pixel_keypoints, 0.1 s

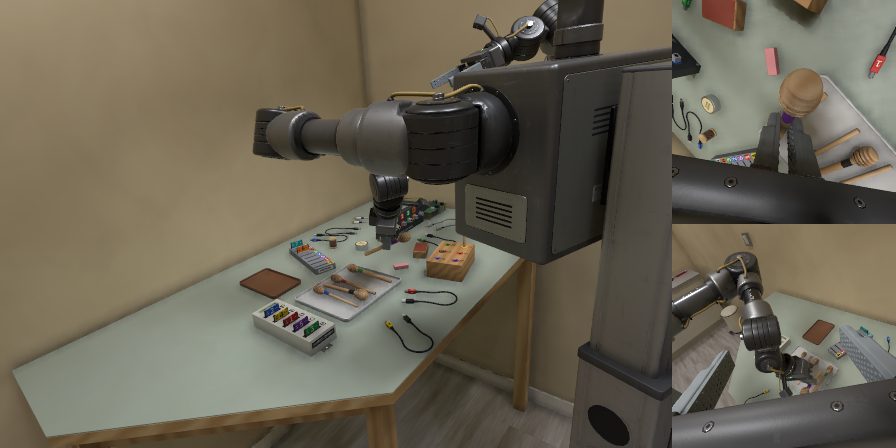R 255 -332 942, -88 47 4, -11 -29 95, 110. L 136 50 1071, 8 68 73, -19 73 -66, 10. Base. Camera 543, -11 -93 -34

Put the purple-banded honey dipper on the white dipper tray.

R653251500 L547486506542537508544529502 B500500500
